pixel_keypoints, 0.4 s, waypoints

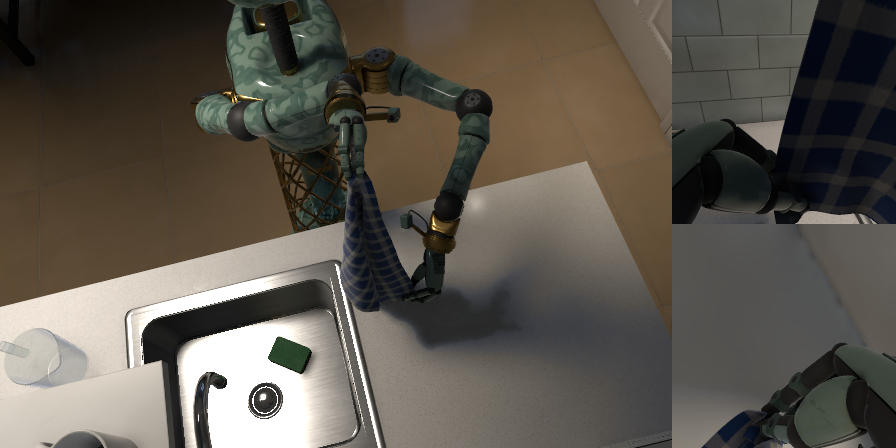R 28 -73 796, 6 97 -25, -10 -24 -96, 0, tips 12 33 105, 18 42 106, 2 39 105. L 145 145 1154, -57 57 60, -37 -82 42, 0, tips 13 -33 106, 19 -43 106, 3 -38 105. Camera 2182, -11 -41 -91

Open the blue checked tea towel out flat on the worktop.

R508319519519438529518431524t504528486i498482491m502493496 L631535478592579485596592483t503467484i496522489m501510494
